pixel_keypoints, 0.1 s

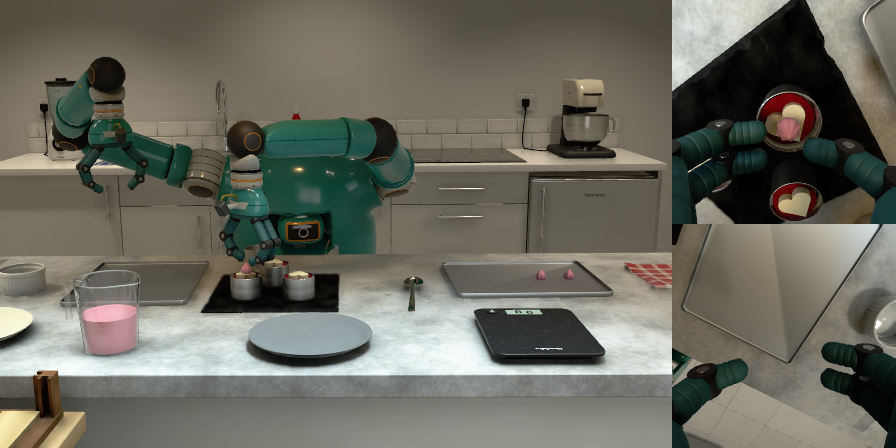R -461 -73 1632, 2 98 20, -83 12 -54, 55, tips 0 -36 135, 12 36 135, -12 36 135. L -166 74 1493, 0 98 20, -80 -12 59, 26, tips 0 23 130, 12 -20 131, -12 -20 131. Base. Camera 448, -1 -98 -21

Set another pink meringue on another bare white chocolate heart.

R276360500296444499264449501t500500500i500500500m500500500 L430448502422538503441543500t500499500i500499500m500499500 B500500500
